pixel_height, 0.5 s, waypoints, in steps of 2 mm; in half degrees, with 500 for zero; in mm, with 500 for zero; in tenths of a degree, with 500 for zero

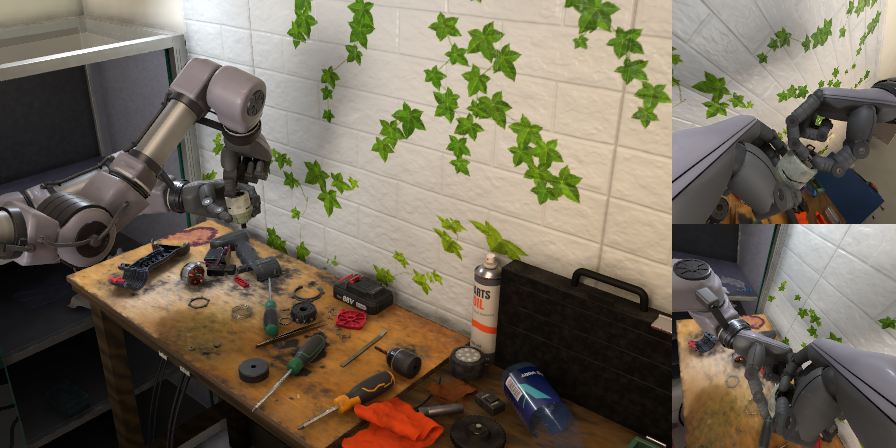R -197 496 1179, -18 97 -13, 13 16 98, 2, tips 16 33 109, 22 55 110, 5 45 62, -12 43 56, -28 40 50. L -187 527 1182, 53 13 -84, -85 11 -52, 33, tips 15 -21 124, 23 -72 125, 5 -65 125, -12 -43 56, -28 -40 51. Base. Camera 1462, -1 43 90, 100 3 0

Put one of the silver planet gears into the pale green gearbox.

R231196482505483490498t502507497i499493496m500500500r500500500l500500500 L240210468500500500485t506457482i498521494m500519491r500500500l500500500
